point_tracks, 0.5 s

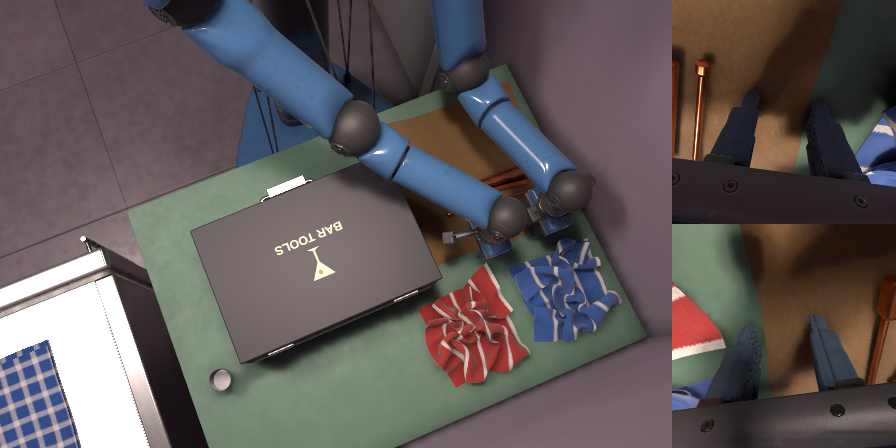R 306 39 1352, 0 22 97, -38 -90 21, 43. L 428 -8 1363, 0 23 97, 39 90 -21, 42. Base. Camera 1339, 0 -22 -97
0: (490.6, 229.3, 1.235)
1: (483.3, 254.5, 1.346)
2: (470.8, 228.2, 1.359)
10: (550.5, 204.9, 1.247)
11: (538.5, 231.9, 1.357)
12: (525.6, 206.4, 1.370)
base: (0.000, 0.000, 0.000)

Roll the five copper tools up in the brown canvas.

0: (491.0, 231.4, 1.238)
1: (482.0, 253.6, 1.351)
2: (470.6, 229.0, 1.361)
10: (550.9, 207.2, 1.249)
11: (537.3, 231.2, 1.362)
12: (525.7, 207.2, 1.372)
